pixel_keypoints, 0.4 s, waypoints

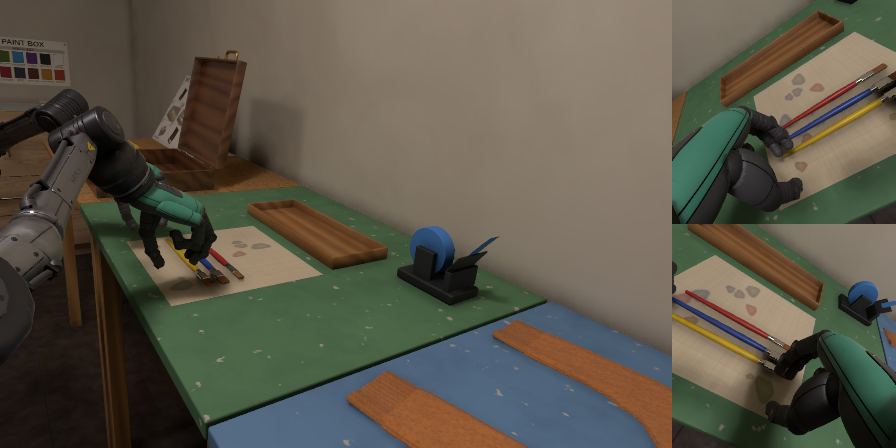R -241 49 709, -13 89 44, 82 -15 55, 33, tips 15 23 124, 24 70 125, 6 72 125, -10 40 66, -21 39 59. L -340 -5 852, 4 97 22, -82 16 -55, 34, tips 15 -22 124, 24 -71 125, 6 -71 125, -10 -40 66, -21 -39 60. Base. Camera 1120, 8 -95 -31

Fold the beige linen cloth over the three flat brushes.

R340449509322563504359553508t500499500i500502501m500500500r500500501l500501501 L302405503294508501328501505t500501500i500500500m500501500r500500500l500500500 B500500500
